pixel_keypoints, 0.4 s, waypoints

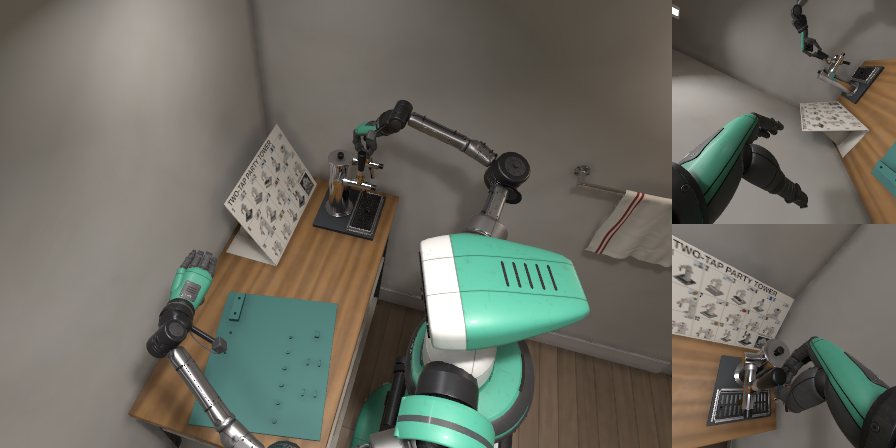R 88 -223 1443, -2 64 77, -73 -54 43, 11, tips 13 32 123, 15 63 125, 5 53 122, -10 43 56, -22 42 51. L -321 138 1084, -26 3 97, -40 91 -13, 96, tips 15 12 123, 21 -106 124, 4 -106 125, -13 -107 122, -28 -104 102. Base. Camera 2084, 2 -65 -76

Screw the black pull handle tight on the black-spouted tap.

R529348500528396501524391498t511540479i505475490m501497499r500500500l501498502 L362594500353620501374552500 B500500500
